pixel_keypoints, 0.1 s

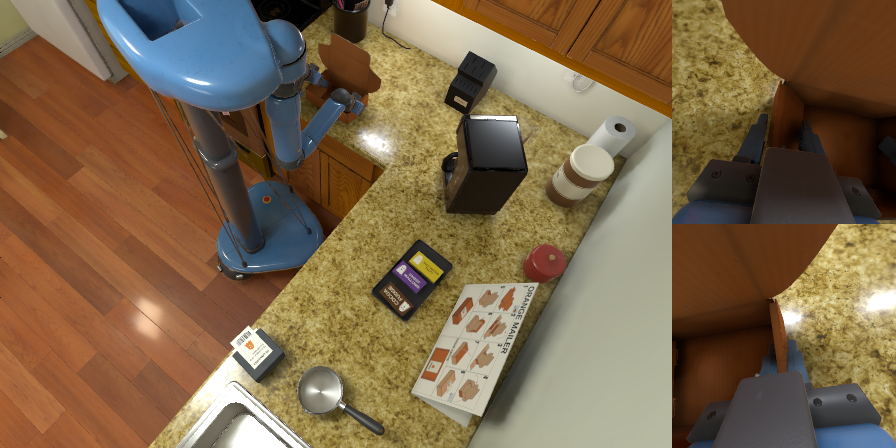R 99 -494 1838, 36 -9 93, 79 56 -25, 13. L -65 -618 1879, 44 -2 90, 77 52 -37, 45. Base. Camera 1458, 2 -44 -90

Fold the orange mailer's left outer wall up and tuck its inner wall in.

R513322507520327506524331508 L472280507488293511479285505 B500500500
